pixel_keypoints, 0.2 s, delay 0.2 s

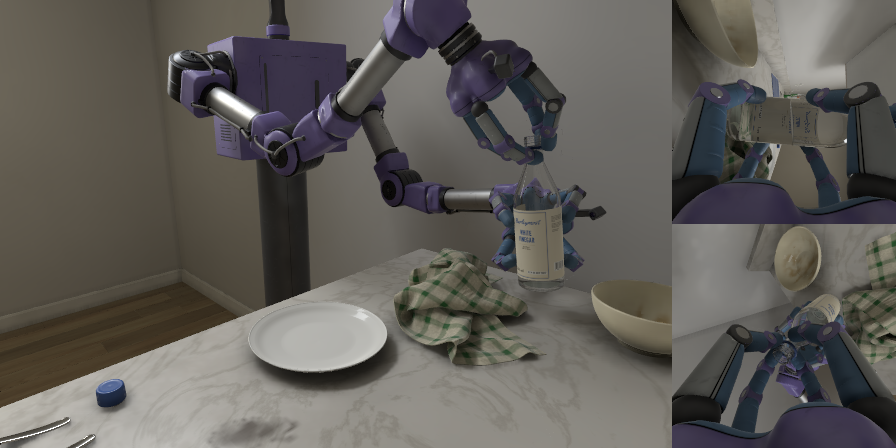R 309 -119 672, 65 74 16, -49 26 83, 22, tips 0 -15 175, 23 -2 177, -2 26 178, -17 1 176. L 329 26 710, -33 30 -89, 57 -69 -45, 86, tips 0 55 178, 52 5 177, -4 -51 177, -54 -5 178. Camera 1247, -2 -96 -26

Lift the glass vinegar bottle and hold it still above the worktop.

R651290498709374501688389495t500499500i501500500m500501500r499500500 L694489500722492505679549495t500479493i473489491m507527491r530512489
